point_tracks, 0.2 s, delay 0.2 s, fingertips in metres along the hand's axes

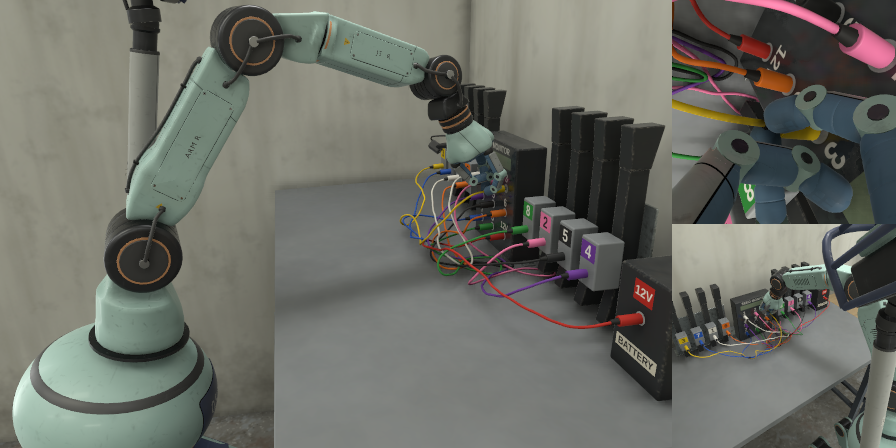R 307 -65 1041, 51 80 32, 85 -51 -8, 18, tips 0 28 102, 8 -8 132, -8 -7 132. Base. Camera 447, -6 -94 -33
0: (464.9, 138.4, 1.002)
1: (482.7, 195.1, 1.042)
2: (499.4, 185.2, 1.039)
3 thumb: (0.000, 0.028, 0.102)
4 index: (0.008, -0.008, 0.132)
5 middle: (-0.008, -0.007, 0.132)
base: (0.000, 0.000, 0.000)

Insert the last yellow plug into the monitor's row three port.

0: (467.9, 141.6, 1.004)
1: (495.9, 192.0, 1.043)
2: (507.1, 183.1, 1.040)
3 thumb: (0.000, 0.028, 0.103)
4 index: (-0.009, -0.003, 0.123)
5 middle: (0.009, -0.003, 0.123)
